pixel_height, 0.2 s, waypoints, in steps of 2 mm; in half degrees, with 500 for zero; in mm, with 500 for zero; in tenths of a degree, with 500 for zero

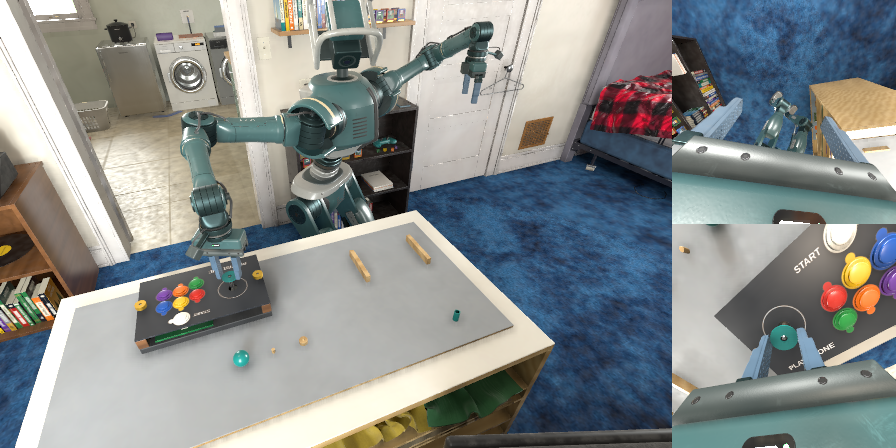R -275 603 641, 0 100 -1, -100 0 6, 36. L 485 405 1362, 0 100 0, -2 0 -100, 110. Base. Camera 1573, -1 58 81, 100 2 0

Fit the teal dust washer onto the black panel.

R228274482500500500464 L469094584 B500500500
